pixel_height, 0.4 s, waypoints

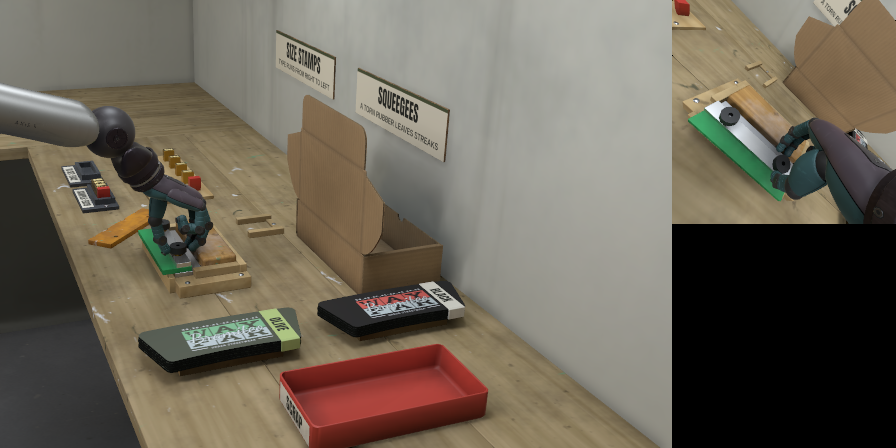R -238 568 1302, -1 100 -2, 83 2 56, 29, tips 15 25 124, 24 69 126, 7 69 125, -10 40 66, -21 39 59. Base. Camera 631, 1 37 93, 100 -4 0

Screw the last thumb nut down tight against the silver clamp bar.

R178244064501393500501t500500500i500500500m500500500r500500500l500500500 B500500500
